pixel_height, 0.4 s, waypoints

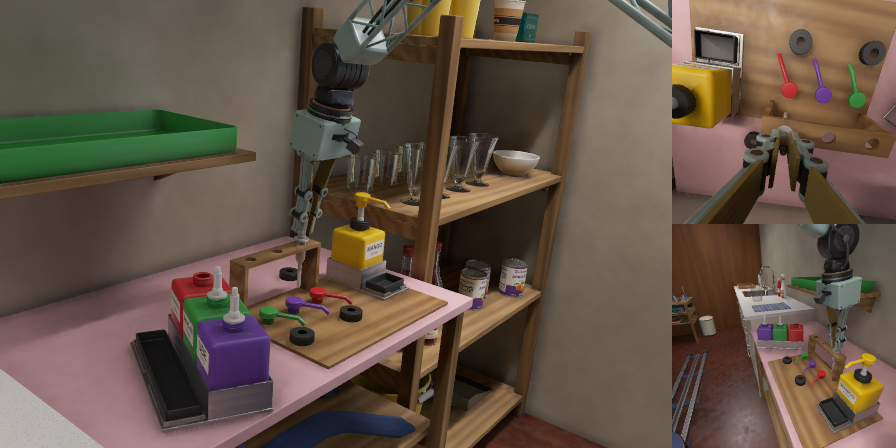R -39 405 1337, -16 98 13, -63 0 -78, 11. Base. Camera 580, 2 29 96, 100 -7 0

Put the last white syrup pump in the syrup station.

R303163303500500500489 B500500500
